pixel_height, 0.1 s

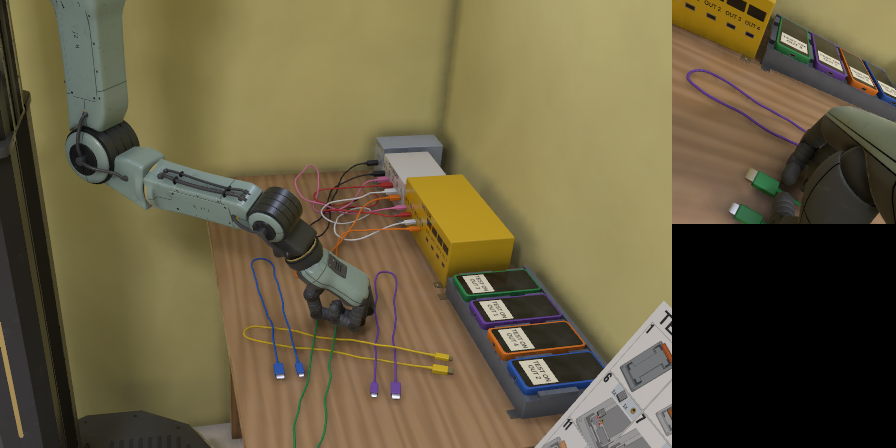R 43 827 1113, -6 99 12, 99 7 -8, 1, tips 22 42 129, 25 71 130, 8 52 90, -13 48 79. Base. Camera 830, 2 49 87, 100 -5 0

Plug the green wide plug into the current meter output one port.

R336323000500500500500t500500499i500500500m500500500r500500500 B500500500
